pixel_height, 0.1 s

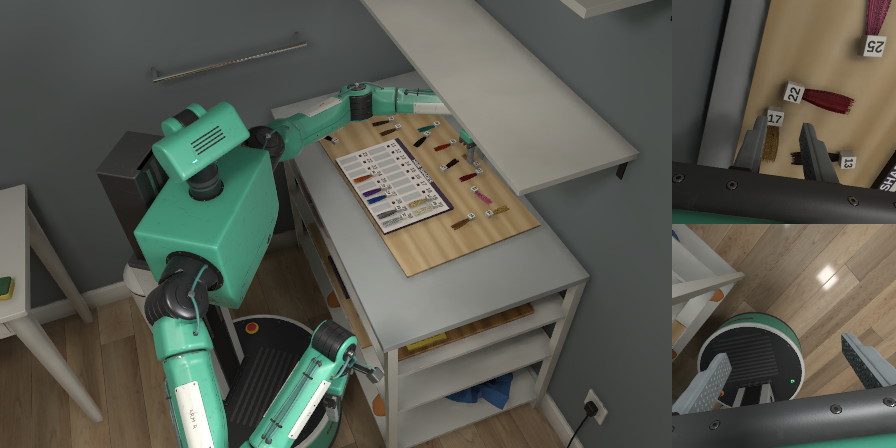R -80 1285 670, 0 100 -1, -29 -1 -96, 110. L 349 1335 1493, -1 100 -1, -87 -1 -50, 32. Base. Camera 1389, -5 73 68, 100 7 0

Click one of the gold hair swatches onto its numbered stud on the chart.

R340391104 L475156053501498499500 B500500500
